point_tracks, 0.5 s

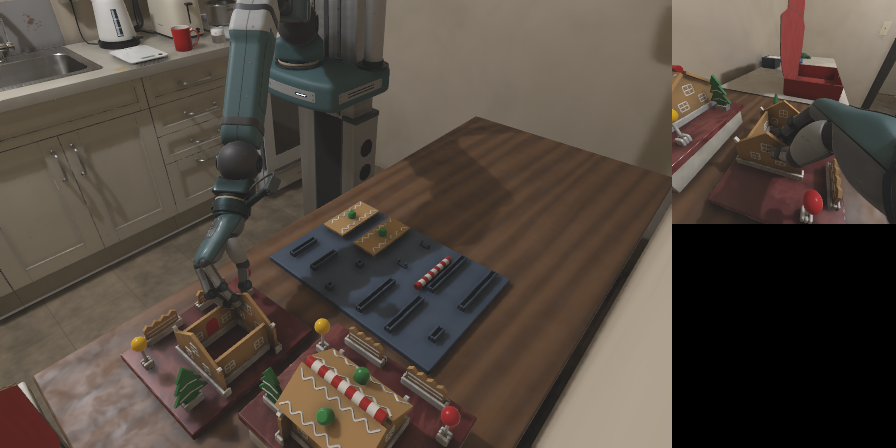R -155 120 687, 42 90 9, -70 38 -60, 1, tips 15 39 124, 24 54 126, 6 55 125. Base. Camera 1456, 0 -79 -61
0: (206.1, 230.3, 0.676)
1: (244.4, 294.3, 0.693)
2: (233.6, 300.5, 0.681)
3: (0.015, 0.039, 0.124)
4: (0.024, 0.054, 0.126)
5: (0.006, 0.055, 0.125)
base: (0.000, 0.000, 0.000)

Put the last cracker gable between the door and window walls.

0: (206.3, 231.6, 0.676)
1: (248.0, 293.4, 0.698)
2: (230.4, 303.8, 0.678)
3: (0.015, 0.030, 0.124)
4: (0.024, 0.063, 0.126)
5: (0.007, 0.063, 0.125)
base: (0.000, 0.000, 0.001)
